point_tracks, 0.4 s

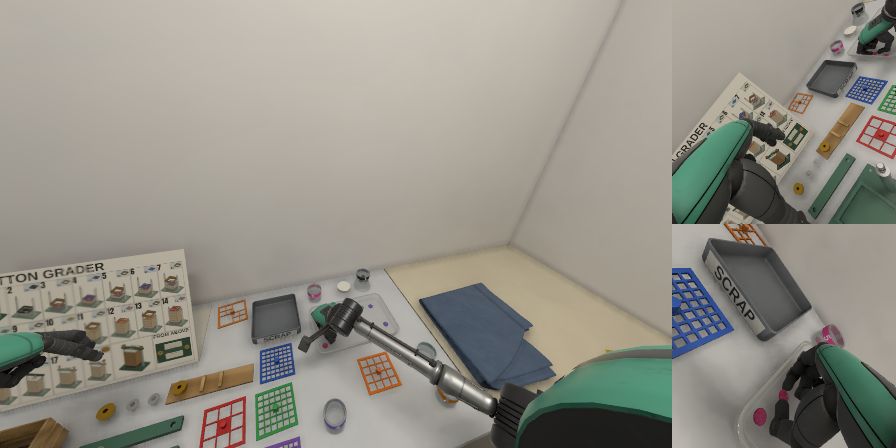R -32 332 674, 9 83 55, -57 -41 71, 4, tips 17 33 107, 18 60 108, 6 43 74, -10 40 66, -21 39 59. L -403 238 311, -2 87 49, -11 49 -87, 96, tips 15 12 123, 24 -105 124, 6 -106 125, -10 -40 66, -22 -39 60. Base. Camera 617, 2 -87 -48
0: (319.5, 308.4, 0.608)
1: (326.7, 336.2, 0.665)
2: (322.4, 330.3, 0.682)
3: (0.017, 0.033, 0.107)
4: (0.018, 0.060, 0.108)
5: (0.006, 0.043, 0.074)
6: (-0.010, 0.040, 0.066)
7: (-0.021, 0.039, 0.059)
10: (-20.6, 341.9, 0.252)
11: (-16.9, 452.1, 0.260)
12: (89.0, 353.4, 0.361)
13: (0.015, 0.012, 0.123)
14: (0.024, -0.105, 0.124)
15: (0.006, -0.106, 0.125)
16: (-0.010, -0.040, 0.066)
17: (-0.022, -0.039, 0.060)
base: (0.000, 0.000, 0.000)

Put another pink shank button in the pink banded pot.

0: (319.8, 308.1, 0.607)
1: (326.8, 335.7, 0.665)
2: (323.1, 330.6, 0.679)
3: (0.018, 0.035, 0.105)
4: (0.018, 0.056, 0.106)
5: (0.006, 0.043, 0.070)
6: (-0.010, 0.040, 0.062)
7: (-0.021, 0.039, 0.056)
10: (-20.0, 341.5, 0.252)
11: (-16.4, 451.6, 0.261)
12: (89.3, 353.1, 0.362)
14: (0.023, -0.106, 0.124)
17: (-0.021, -0.039, 0.060)
